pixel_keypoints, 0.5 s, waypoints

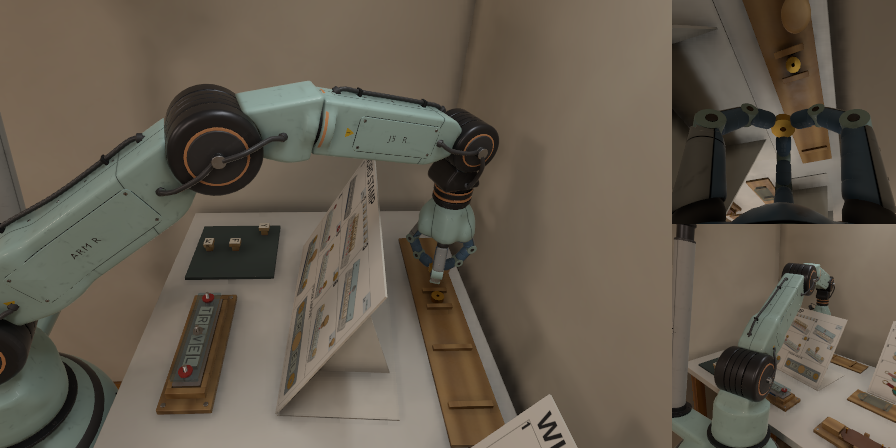R 179 83 748, -2 81 58, 70 43 -57, 20, tips 0 -19 132, 15 8 132, -16 9 132. Base. Camera 618, 1 -82 -58

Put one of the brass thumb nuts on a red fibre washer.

R601364384580464388595471405t500504498i494497496m507497496 B500500500
